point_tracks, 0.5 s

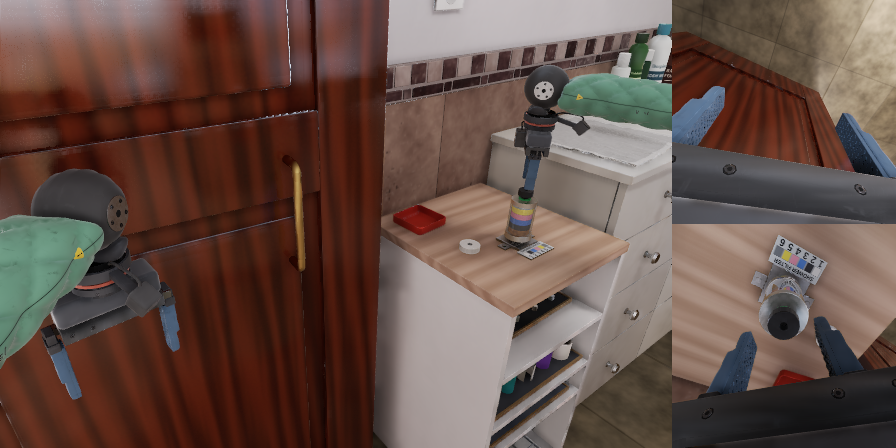R 445 -104 1096, 1 88 47, -28 45 -85, 58. L -261 171 589, 1 88 47, -76 31 -57, 110. Base. Camera 596, -1 -88 -47
0: (537.7, 127.0, 1.040)
1: (526.7, 171.8, 1.129)
2: (528.8, 184.3, 1.064)
10: (101.1, 280.6, 0.533)
11: (67.8, 387.2, 0.552)
12: (174.3, 337.1, 0.626)
base: (0.000, 0.000, 0.000)

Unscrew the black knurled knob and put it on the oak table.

0: (536.2, 133.3, 1.047)
1: (525.5, 177.9, 1.133)
2: (527.4, 189.5, 1.073)
10: (100.8, 280.9, 0.533)
11: (67.6, 387.5, 0.552)
12: (174.1, 337.2, 0.626)
